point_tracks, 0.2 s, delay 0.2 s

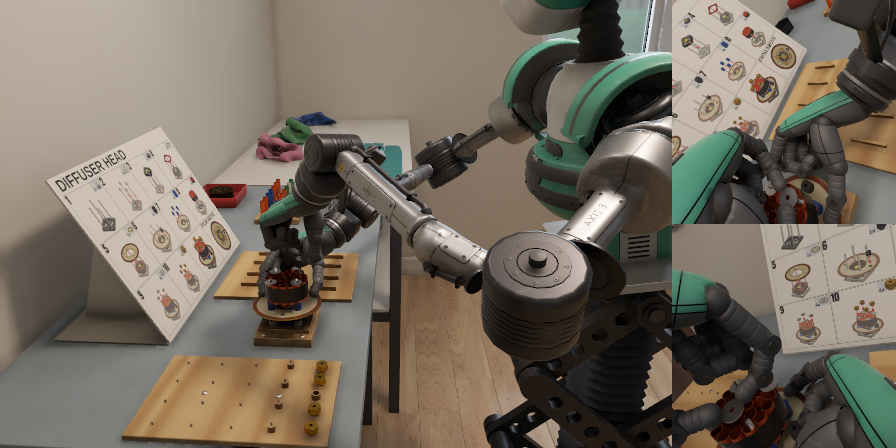R -77 108 937, -7 77 -64, -100 -2 9, 46, tips 18 5 124, 15 89 126, 6 44 74, -10 40 66, -21 39 59. L -59 61 910, 3 94 34, 70 23 -68, 5, tips 17 -32 106, 19 -60 108, 7 -45 64, -10 -42 58, -22 -41 52. Base. Camera 1296, -2 -94 -34
0: (296.2, 231.8, 1.013)
1: (307.8, 290.0, 0.934)
2: (267.5, 288.6, 0.940)
3: (0.018, 0.005, 0.124)
4: (0.015, 0.089, 0.126)
5: (0.006, 0.044, 0.074)
6: (-0.010, 0.040, 0.066)
7: (-0.021, 0.039, 0.059)
10: (293.6, 188.7, 0.869)
11: (302.9, 263.9, 0.902)
12: (292.5, 259.6, 0.918)
13: (0.017, -0.032, 0.106)
14: (0.019, -0.060, 0.108)
15: (0.007, -0.045, 0.064)
16: (-0.010, -0.042, 0.058)
17: (-0.022, -0.041, 0.052)
base: (0.000, 0.000, 0.000)

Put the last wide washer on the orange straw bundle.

0: (296.0, 233.8, 1.015)
1: (307.9, 292.2, 0.936)
2: (267.6, 291.1, 0.942)
3: (0.016, 0.005, 0.124)
4: (0.013, 0.088, 0.126)
10: (294.0, 196.9, 0.873)
11: (302.3, 270.9, 0.908)
12: (294.0, 267.4, 0.921)
13: (0.018, -0.036, 0.104)
14: (0.019, -0.055, 0.106)
15: (0.007, -0.044, 0.065)
17: (-0.021, -0.040, 0.053)
